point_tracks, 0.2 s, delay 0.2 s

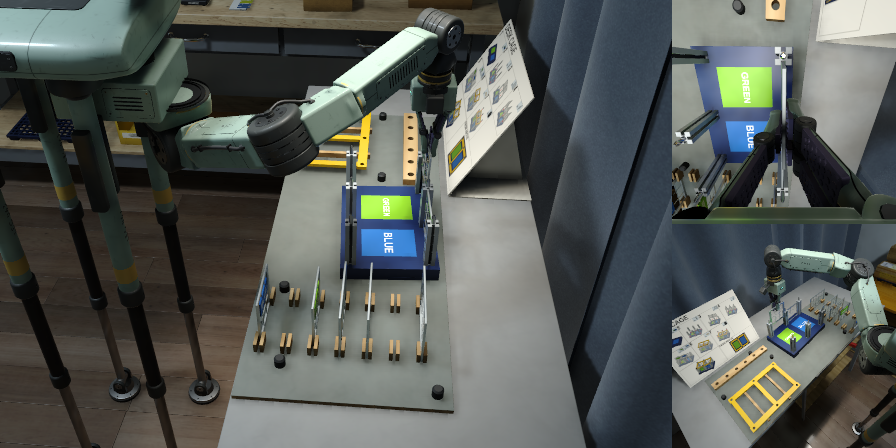R 188 -161 1395, 1 76 65, 100 0 -2, 2. Base. Camera 1767, 0 -78 -62
0: (432.1, 91.6, 1.317)
1: (422.0, 143.7, 1.395)
2: (433.0, 143.7, 1.395)
base: (0.000, 0.000, 0.000)

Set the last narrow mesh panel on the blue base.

0: (429.3, 114.5, 1.355)
1: (420.1, 164.7, 1.432)
2: (429.7, 164.7, 1.431)
